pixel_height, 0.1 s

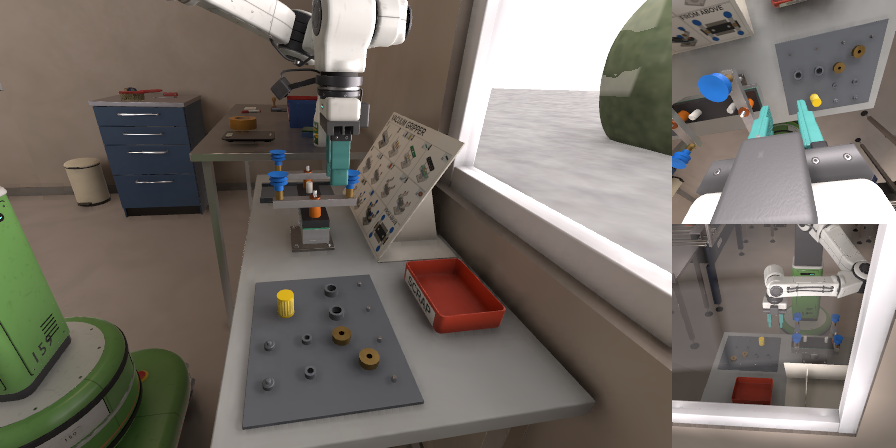R 7 168 520, 1 100 0, 16 -1 -99, 37. Base. Camera 395, 2 45 89, 100 -3 0

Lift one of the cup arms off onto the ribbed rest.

R328164226500500501500 B500500500
